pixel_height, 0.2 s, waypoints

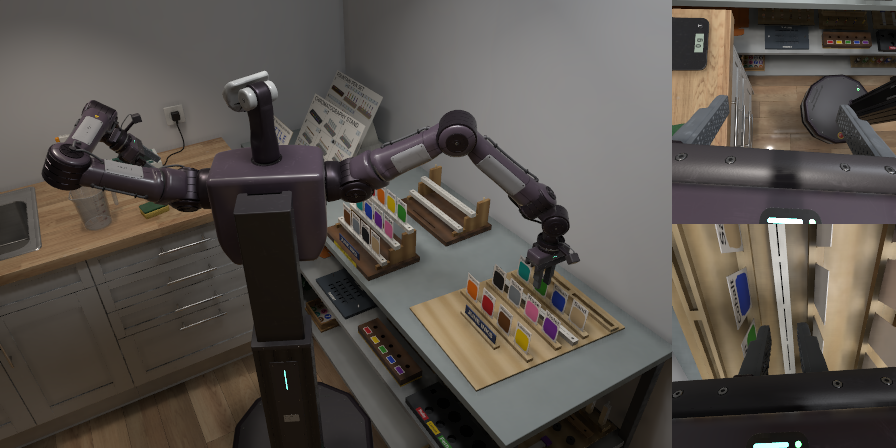R 530 1040 1185, 0 100 0, -90 0 -43, 26. L -599 802 1528, 59 77 24, 38 0 -93, 110. Base. Camera 1162, -3 57 82, 100 5 0

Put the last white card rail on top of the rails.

R541284109 L157165360 B501500500
